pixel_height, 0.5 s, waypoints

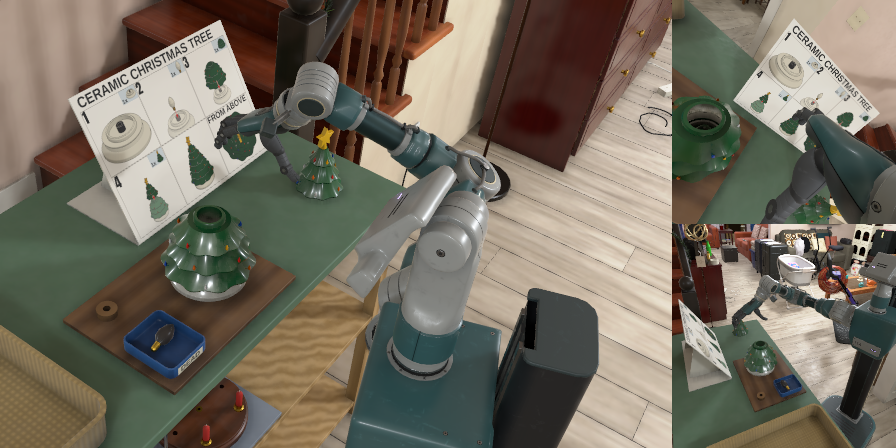R -44 888 1173, 4 100 2, -84 2 54, 96, tips 15 -36 106, 21 129 107, 4 130 108, -13 131 104, -31 125 83. Camera 1075, 7 65 76, 99 -11 0

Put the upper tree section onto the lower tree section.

R313116194500500503500t500500500i500499500m500500500r500500500l500501500
